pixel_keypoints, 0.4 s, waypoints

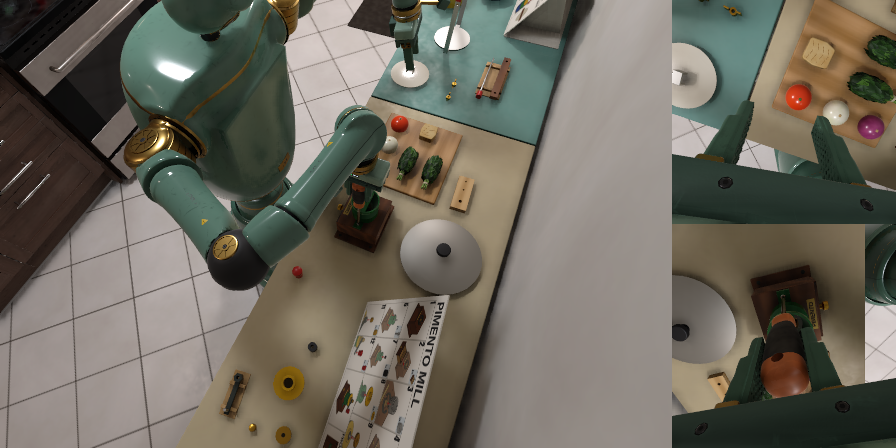R 51 -70 811, 5 41 91, -91 -36 21, 32. L 206 -449 987, 27 47 84, -27 87 -40, 55. Base. Camera 940, -5 -43 -90

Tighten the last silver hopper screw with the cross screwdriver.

R523403492532447502512453485 L570188499572265499577237499 B500500501
